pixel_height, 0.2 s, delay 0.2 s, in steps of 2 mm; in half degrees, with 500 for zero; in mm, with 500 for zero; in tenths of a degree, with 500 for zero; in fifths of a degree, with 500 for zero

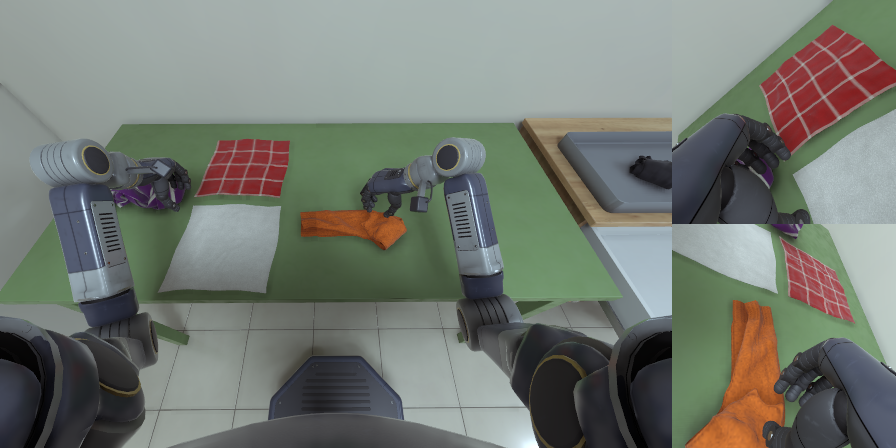R 107 519 390, 0 100 0, -88 0 47, 28, tips 15 25 124, 21 68 125, 4 68 125, -13 68 122, -27 71 109. L -374 480 403, 0 100 0, 0 0 -100, 52, tips 15 -14 124, 21 -80 125, 4 -80 125, -13 -81 122, -27 -83 109. Base. Head 0 56. Camera 1411, 0 83 56, 100 0 0

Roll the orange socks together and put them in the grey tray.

R381213440496507493510t500495500i500506500m500506500r500506500l500506500 L179195466500500500501t500500500i500499499m500500499r500500500l500500500
